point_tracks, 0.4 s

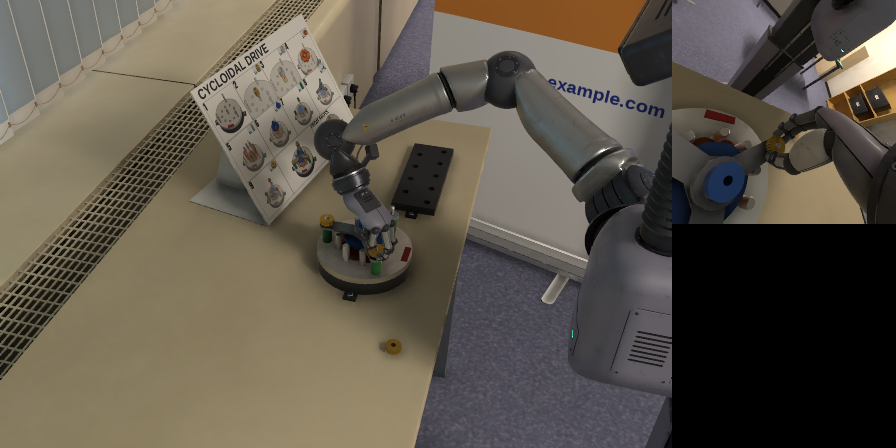R 69 42 1272, 0 79 61, 63 47 -61, 19, tips 13 23 104, 21 55 105, 6 55 105, -8 36 47. Base. Camera 903, 0 -79 -61
0: (377.6, 190.2, 1.198)
1: (367.6, 241.6, 1.284)
2: (382.7, 252.8, 1.260)
3: (0.013, 0.023, 0.104)
4: (0.021, 0.055, 0.105)
5: (0.006, 0.055, 0.105)
6: (-0.008, 0.036, 0.047)
base: (0.000, 0.000, 0.000)

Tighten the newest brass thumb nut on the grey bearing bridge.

0: (378.1, 189.8, 1.197)
1: (374.2, 242.5, 1.280)
2: (377.1, 251.0, 1.261)
3: (0.018, 0.055, 0.090)
4: (0.017, 0.039, 0.099)
5: (0.005, 0.040, 0.098)
